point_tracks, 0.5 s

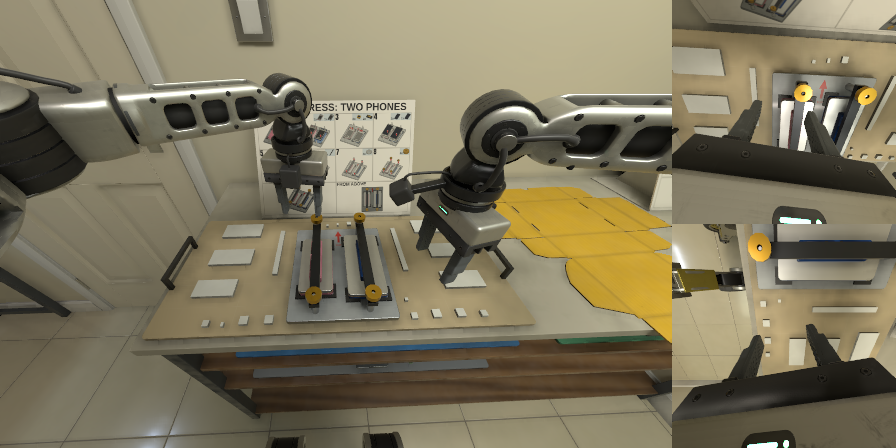R 163 57 368, -1 75 66, -26 -64 72, 60. L -73 -34 478, 1 74 67, 99 8 -11, 60. Base. Camera 1229, 0 -75 -66
0: (462.3, 197.7, 0.289)
1: (449.6, 277.8, 0.339)
2: (421.0, 240.8, 0.397)
10: (293.3, 153.8, 0.398)
11: (319.3, 208.7, 0.474)
12: (282.6, 205.8, 0.482)
base: (0.000, 0.000, 0.000)

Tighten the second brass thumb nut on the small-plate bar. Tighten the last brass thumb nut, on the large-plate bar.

0: (534.6, 169.3, 0.300)
1: (513.3, 250.6, 0.351)
2: (474.7, 218.9, 0.408)
10: (211.5, 162.7, 0.333)
11: (256.3, 225.0, 0.408)
12: (215.1, 221.1, 0.417)
